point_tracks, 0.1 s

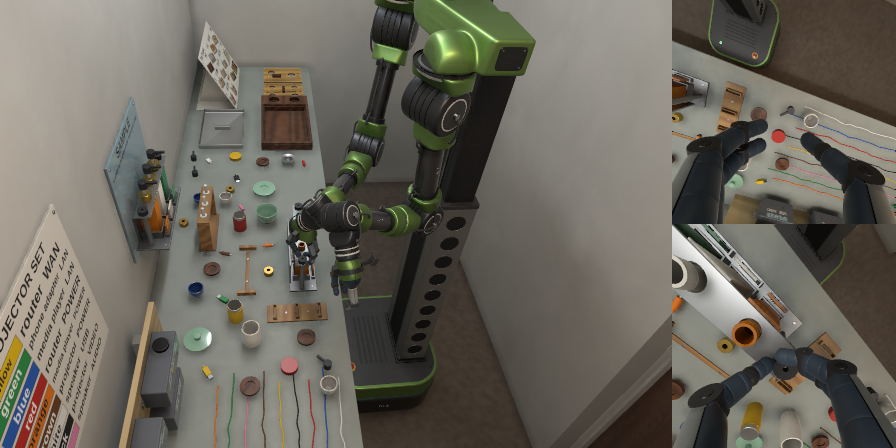R -102 101 1529, -3 73 68, 85 38 -37, 13, tips 0 -19 143, 12 0 139, -12 22 148. L 22 191 1266, -7 72 69, 36 66 -65, 36, tips 0 27 145, 12 -26 147, -12 -26 147. Base. Camera 1288, 7 -72 -69
0: (301.9, 227.5, 1.447)
1: (298.1, 253.2, 1.535)
2: (306.9, 257.6, 1.523)
3: (0.000, -0.019, 0.143)
4: (0.012, 0.000, 0.139)
5: (-0.012, 0.022, 0.148)
10: (347.4, 266.2, 1.184)
11: (347.6, 305.0, 1.248)
12: (339.5, 288.7, 1.285)
13: (0.000, 0.027, 0.145)
14: (0.012, -0.026, 0.147)
15: (-0.012, -0.026, 0.147)
base: (0.000, 0.000, 0.000)

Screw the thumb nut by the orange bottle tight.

0: (300.4, 228.7, 1.441)
1: (294.9, 255.8, 1.525)
2: (307.7, 256.6, 1.523)
3: (0.000, -0.022, 0.143)
4: (0.012, 0.005, 0.140)
5: (-0.012, 0.025, 0.148)
10: (347.2, 266.4, 1.183)
11: (347.4, 305.2, 1.248)
12: (339.3, 288.8, 1.285)
15: (-0.012, -0.026, 0.146)
base: (0.000, 0.000, -0.001)
